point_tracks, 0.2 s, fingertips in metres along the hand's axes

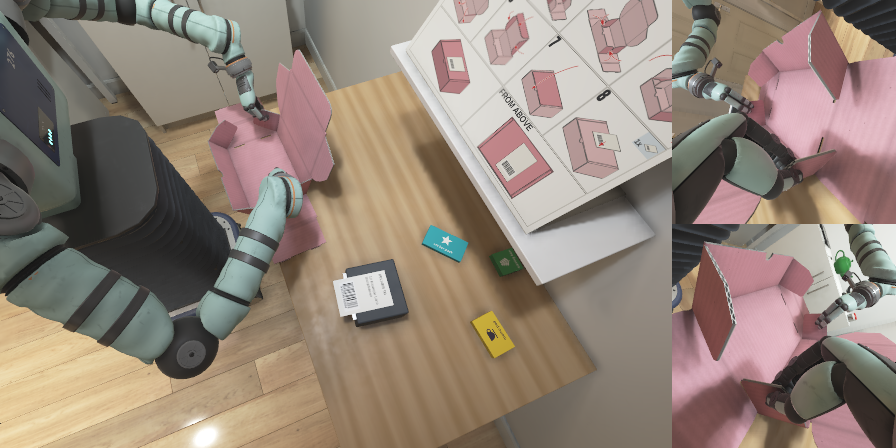R -113 -82 799, 27 22 94, -47 -82 33, 0, tips 13 30 103, 18 40 103, 3 42 104. L -199 -296 889, 39 34 86, -14 -90 42, 0, tips 13 -30 103, 18 -39 104, 4 -44 104. Base. Camera 1506, 1 -39 -92
0: (266.4, 171.5, 0.686)
1: (290.8, 192.7, 0.796)
2: (287.4, 186.3, 0.802)
3 thumb: (0.013, 0.030, 0.103)
4 index: (0.018, 0.040, 0.103)
5 middle: (0.003, 0.042, 0.104)
10: (233.7, 83.7, 0.786)
11: (262.2, 112.1, 0.893)
12: (262.6, 117.6, 0.885)
13 thumb: (0.013, -0.030, 0.103)
14 index: (0.018, -0.039, 0.104)
15 middle: (0.004, -0.044, 0.104)
base: (0.000, 0.000, 0.000)

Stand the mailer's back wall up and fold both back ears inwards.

0: (265.2, 168.7, 0.689)
1: (289.6, 191.5, 0.797)
2: (286.7, 185.0, 0.804)
3 thumb: (0.015, 0.051, 0.094)
4 index: (0.016, 0.028, 0.097)
5 middle: (0.004, 0.034, 0.100)
10: (233.6, 86.4, 0.784)
11: (261.9, 113.7, 0.893)
12: (262.5, 119.2, 0.884)
13 thumb: (0.016, -0.046, 0.097)
14 index: (0.016, -0.029, 0.099)
15 middle: (0.004, -0.041, 0.102)
